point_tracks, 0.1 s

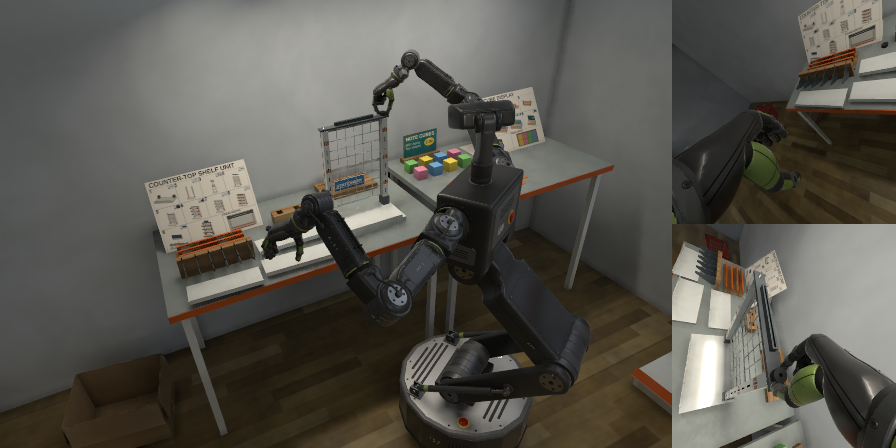R 190 -455 1830, 7 84 54, -98 -4 20, 10, tips 17 30 124, 15 66 125, 6 45 71, -10 42 62, -22 41 55. L -141 85 1288, -1 82 57, 93 22 -29, 56, tips 15 -11 124, 21 -82 125, 4 -83 125, -13 -82 122, -27 -85 109. Base. Camera 1798, -7 -84 -53
0: (381.6, 80.2, 1.765)
1: (385.9, 110.2, 1.827)
2: (378.4, 110.2, 1.833)
3: (0.017, 0.030, 0.124)
4: (0.015, 0.066, 0.125)
5: (0.006, 0.045, 0.071)
6: (-0.010, 0.042, 0.062)
7: (-0.022, 0.041, 0.055)
10: (283.0, 217.8, 1.220)
11: (297.4, 256.1, 1.276)
12: (273.2, 249.8, 1.299)
13: (0.015, -0.011, 0.124)
14: (0.021, -0.082, 0.125)
15: (0.004, -0.083, 0.125)
16: (-0.013, -0.082, 0.122)
17: (-0.027, -0.085, 0.109)
base: (0.000, 0.000, 0.000)

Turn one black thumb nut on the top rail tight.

0: (381.6, 80.1, 1.765)
1: (386.5, 110.1, 1.826)
2: (377.7, 110.2, 1.833)
3: (0.015, 0.026, 0.124)
4: (0.016, 0.070, 0.125)
6: (-0.010, 0.042, 0.061)
7: (-0.021, 0.041, 0.055)
10: (283.0, 217.9, 1.219)
11: (297.5, 256.2, 1.276)
12: (273.2, 249.8, 1.299)
13: (0.015, -0.010, 0.124)
14: (0.021, -0.083, 0.125)
